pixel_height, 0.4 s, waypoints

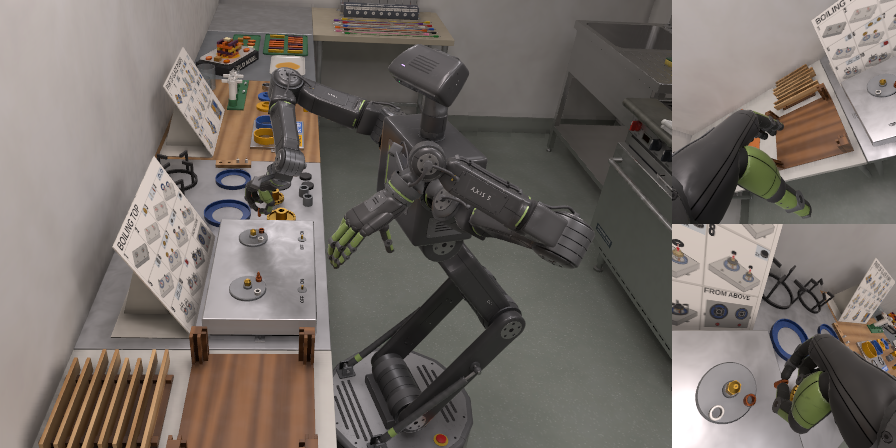R -165 947 1480, 1 100 2, -76 0 65, 0, tips 17 35 106, 19 55 108, 7 45 64, -10 43 57, -21 42 52. L 88 707 981, 0 100 0, 96 0 29, 96, tips 15 12 123, 21 -106 124, 4 -106 125, -13 -107 122, -28 -104 102. Base. Camera 1060, 3 55 83, 100 -5 0

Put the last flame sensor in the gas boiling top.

R259222099500499500501t501507498i501494497m500500500r500500500l500500499 L361250354 B500499500
